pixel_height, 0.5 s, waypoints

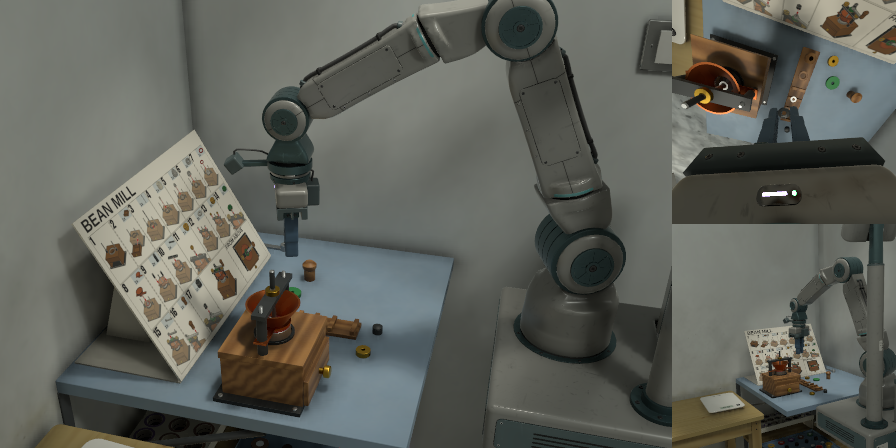R -70 586 1069, -1 100 0, -11 0 99, 17. Camera 767, 0 46 89, 100 -1 0

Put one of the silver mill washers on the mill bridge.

R282258189500497500483
